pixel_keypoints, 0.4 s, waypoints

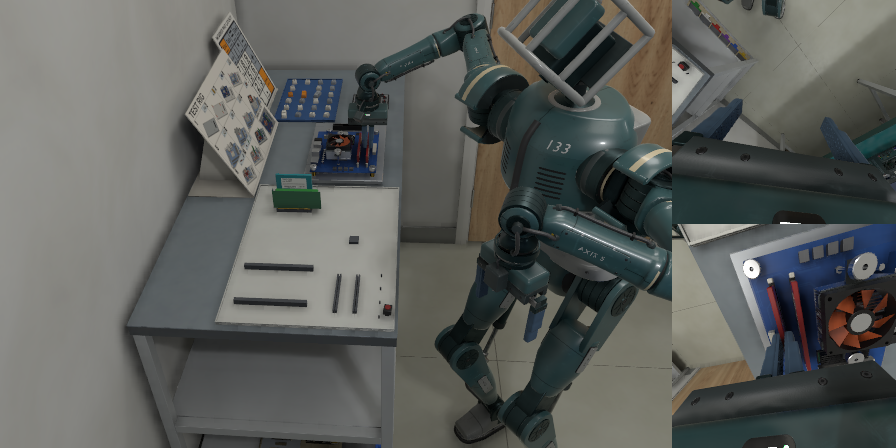R 94 -238 1913, 3 78 62, -100 -3 9, 5. L 285 147 1097, 4 79 62, 50 52 -69, 110. Base. Camera 1916, -4 -79 -62

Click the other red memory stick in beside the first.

R531334508534388508529388507 L674546501693663501641593501 B500500500
